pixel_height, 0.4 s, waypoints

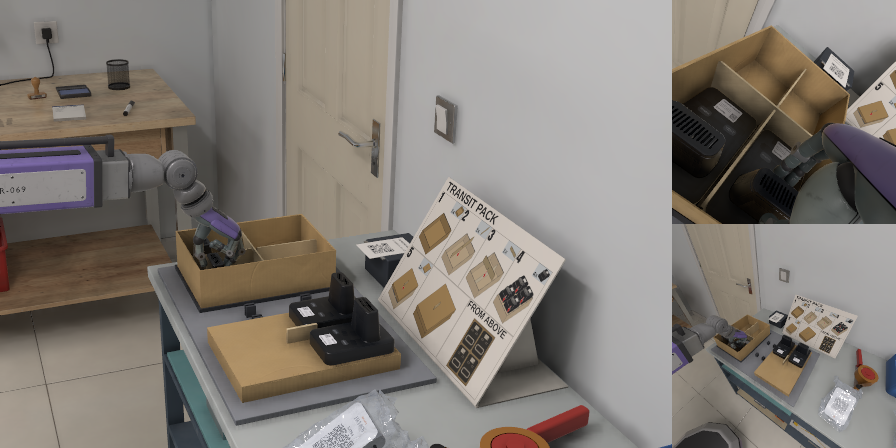R -234 852 1769, -16 99 -5, 92 17 35, 36, tips 15 22 122, 23 73 123, 7 73 123, -8 29 68, -18 32 59. Base. Camera 945, 1 40 92, 100 -2 0

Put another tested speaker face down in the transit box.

R221233163499531502501t500499500i500500500m499500500r499502510l500501509 B500500500
